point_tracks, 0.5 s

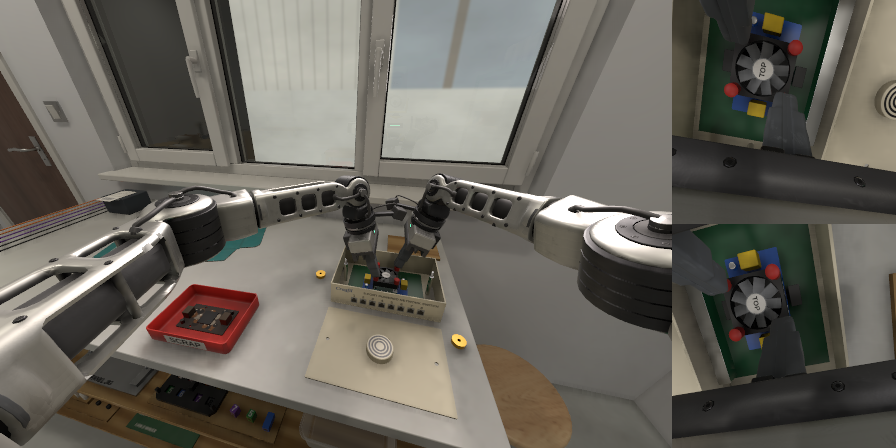R 162 97 571, -30 80 53, 23 -47 85, 0. L 94 114 540, 30 87 39, -24 47 -85, 0. Base. Camera 429, 0 -88 -47
0: (422.4, 223.6, 0.508)
1: (398.6, 263.5, 0.562)
2: (398.6, 258.6, 0.579)
10: (361.0, 227.3, 0.493)
11: (373.5, 272.8, 0.532)
12: (374.2, 267.5, 0.549)
base: (0.000, 0.000, 0.000)

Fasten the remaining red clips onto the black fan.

0: (420.2, 232.1, 0.520)
1: (397.3, 270.6, 0.574)
2: (397.3, 265.7, 0.591)
10: (360.8, 235.4, 0.505)
11: (372.9, 279.7, 0.542)
12: (373.6, 274.3, 0.559)
